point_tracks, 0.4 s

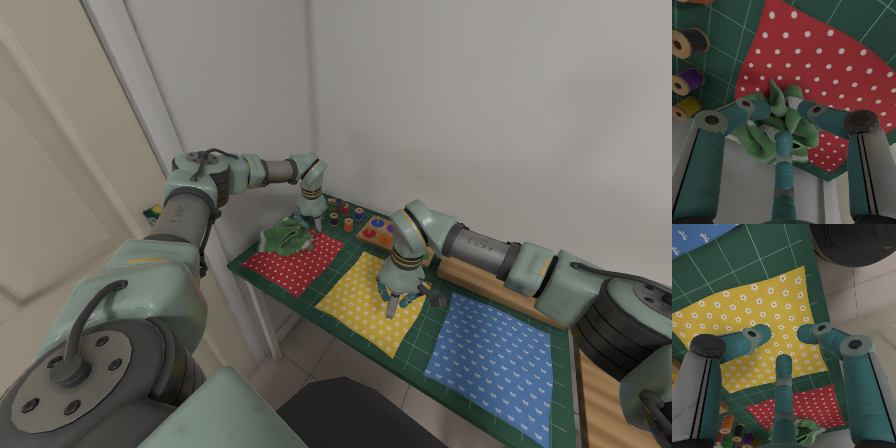R 135 187 593, -2 78 63, -99 5 -9, 30, tips 0 -23 147, 20 12 147, -20 11 147. L -77 6 854, -3 64 77, 41 71 -58, 30, tips 0 24 147, 20 -12 146, -20 -11 146. Base. Head 37 39. Camera 1440, 0 -77 -63
0: (401.9, 268.8, 0.517)
1: (402.7, 301.7, 0.595)
2: (382.1, 303.4, 0.591)
3: (0.000, -0.023, 0.147)
4: (0.020, 0.012, 0.147)
5: (-0.020, 0.011, 0.147)
10: (311.0, 199.4, 0.762)
11: (315.1, 230.1, 0.840)
12: (309.8, 219.5, 0.869)
13: (0.000, 0.024, 0.147)
14: (0.020, -0.012, 0.146)
15: (-0.020, -0.011, 0.146)
base: (0.000, 0.000, 0.000)
head: (0.650, 0.682)

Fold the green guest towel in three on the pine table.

0: (401.8, 268.7, 0.518)
1: (402.6, 301.7, 0.595)
2: (382.1, 303.4, 0.591)
5: (-0.020, 0.012, 0.147)
10: (301.5, 200.2, 0.789)
11: (309.7, 228.4, 0.870)
12: (301.8, 219.6, 0.896)
13: (0.000, 0.023, 0.147)
14: (0.020, -0.011, 0.146)
15: (-0.020, -0.012, 0.146)
head: (0.649, 0.682)
